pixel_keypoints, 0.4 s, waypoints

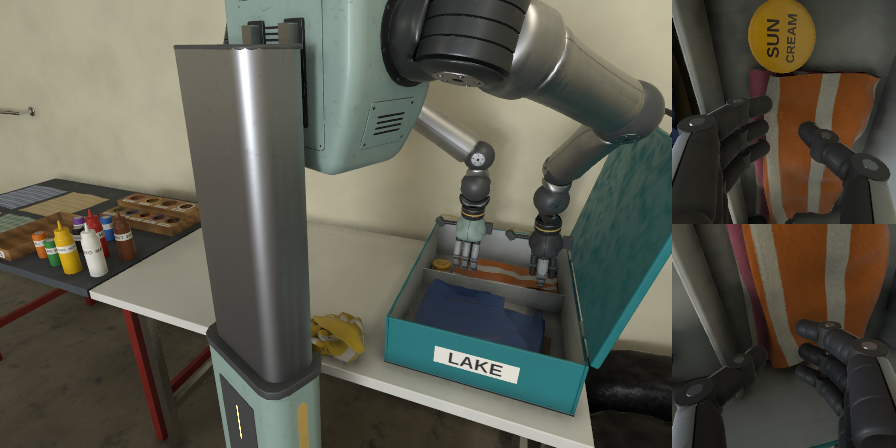R 545 138 1088, 16 85 51, 44 -52 73, 27, tips 0 -24 144, 23 19 147, 0 21 147, -23 17 146. L 376 103 1168, 8 86 50, 47 -47 75, 26, tips 0 22 145, 23 -19 146, 0 -21 147, -23 -20 146. Base. Camera 648, -1 -91 -41

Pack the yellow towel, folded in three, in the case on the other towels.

R710499474704567473705547482t500494500i500509500m500507499r500511501 L634479474633526482628543472t500508500i500491501m500493500r500492500 B500500500
